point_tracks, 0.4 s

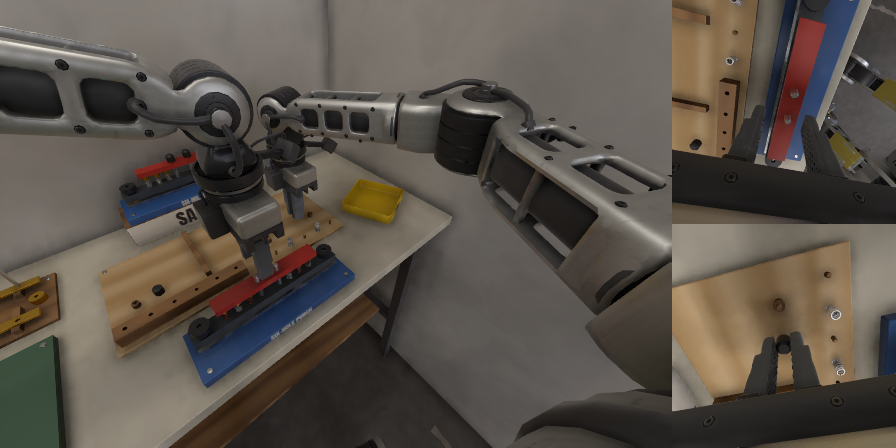R -87 -28 565, 0 75 67, 65 50 -57, 15. L -112 49 371, 0 74 67, 65 51 -56, 38. Base. Camera 386, 0 -75 -67
0: (287.4, 158.9, 0.485)
1: (289.8, 206.0, 0.574)
2: (298.9, 213.7, 0.555)
10: (234.2, 186.8, 0.291)
11: (265.8, 270.5, 0.355)
12: (246.1, 246.5, 0.388)
base: (0.000, 0.000, 0.000)

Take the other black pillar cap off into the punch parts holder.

0: (287.4, 158.8, 0.485)
1: (291.6, 207.5, 0.570)
2: (296.8, 212.0, 0.559)
10: (242.7, 191.9, 0.296)
11: (272.8, 273.6, 0.359)
12: (252.8, 249.7, 0.392)
